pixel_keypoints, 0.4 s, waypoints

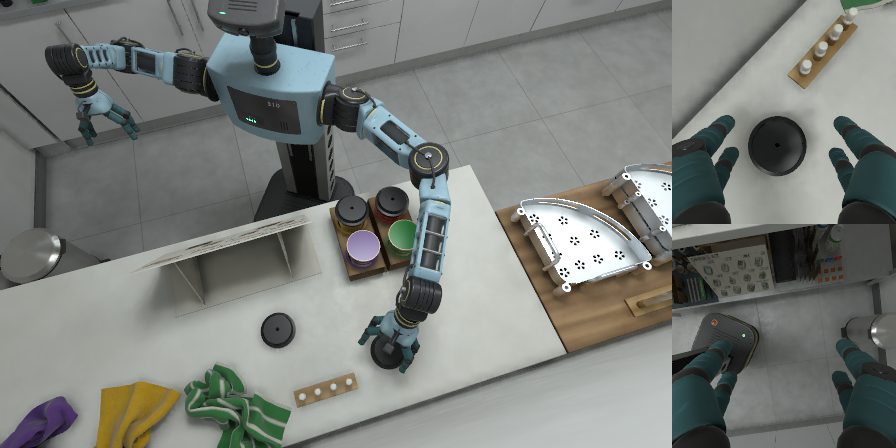R -630 -253 1116, 6 64 76, -99 14 -4, 103, tips 19 -60 131, 19 60 132, -19 60 131, -19 -60 131. L 121 305 964, -25 71 65, -83 -51 23, 98, tips 19 57 131, 19 -57 131, -19 -57 131, -19 57 131. Base. Camera 1087, -2 -41 -91

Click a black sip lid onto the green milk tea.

R255309500300361500253369500t500500500i500500500m500500500r500500500 L568649511529667510573711508t500500500i500500500m500500500r500500500 B500500500
